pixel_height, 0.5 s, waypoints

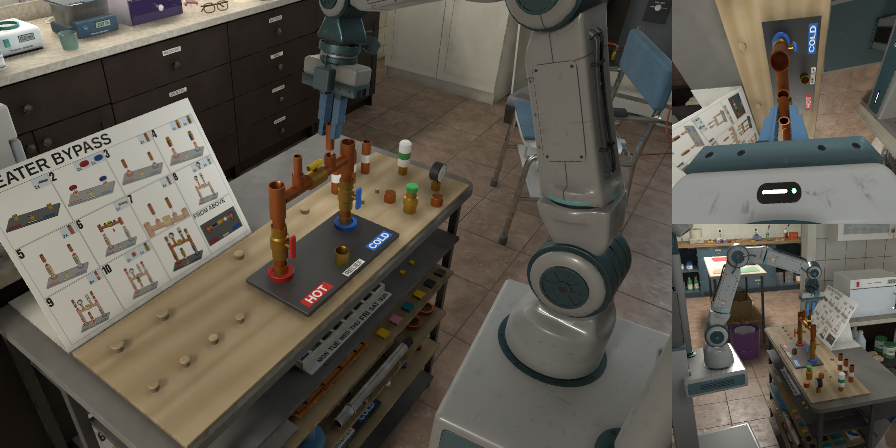R -2 433 905, -10 99 -14, 80 0 -60, 15. Base. Camera 696, 1 58 82, 100 -2 0

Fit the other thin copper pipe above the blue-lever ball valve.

R329142237500500500485 B500500500
